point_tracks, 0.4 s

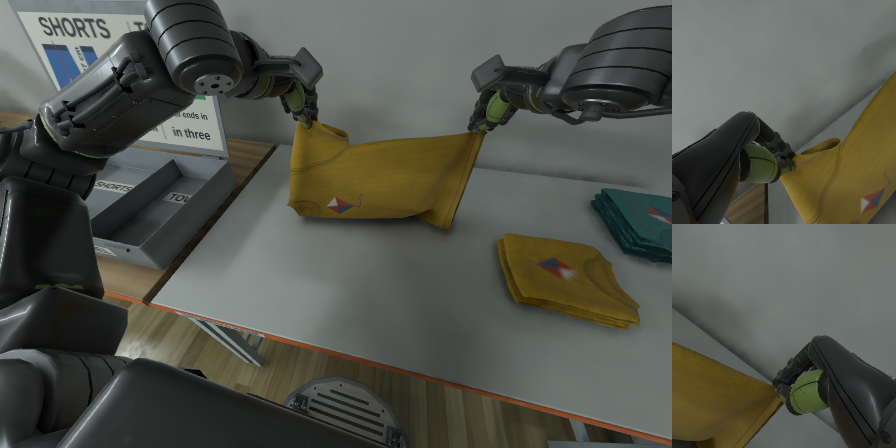R 263 -185 420, 5 30 95, 10 -95 29, 0, tips 15 42 122, 21 48 125, 6 48 126, -12 47 122, -27 49 110. L -51 -198 419, 17 31 93, -33 91 -25, 0, tips 15 -39 126, 22 -52 126, 6 -49 127, -12 -47 122, -27 -49 110. Base. Camera 459, 0 -68 -73
0: (524.2, 61.1, 0.305)
1: (476.1, 128.8, 0.417)
2: (475.2, 120.0, 0.422)
3: (0.015, 0.042, 0.122)
4: (0.021, 0.048, 0.125)
5: (0.006, 0.048, 0.126)
6: (-0.012, 0.047, 0.122)
7: (-0.027, 0.049, 0.110)
10: (283.3, 50.7, 0.307)
11: (305.9, 121.2, 0.416)
12: (309.8, 112.8, 0.421)
13: (0.015, -0.039, 0.126)
14: (0.022, -0.052, 0.126)
15: (0.006, -0.049, 0.127)
16: (-0.012, -0.047, 0.122)
17: (-0.027, -0.049, 0.110)
base: (0.000, 0.000, 0.000)

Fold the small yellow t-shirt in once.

0: (523.6, 72.1, 0.308)
1: (476.5, 137.9, 0.418)
2: (475.5, 129.2, 0.424)
3: (0.020, 0.066, 0.109)
4: (0.019, 0.029, 0.116)
5: (0.005, 0.038, 0.120)
6: (-0.012, 0.048, 0.122)
7: (-0.028, 0.050, 0.110)
10: (286.4, 60.0, 0.309)
11: (307.0, 129.2, 0.418)
12: (310.9, 120.8, 0.423)
13: (0.020, -0.078, 0.106)
14: (0.019, -0.031, 0.117)
15: (0.005, -0.038, 0.120)
16: (-0.012, -0.048, 0.122)
17: (-0.027, -0.050, 0.110)
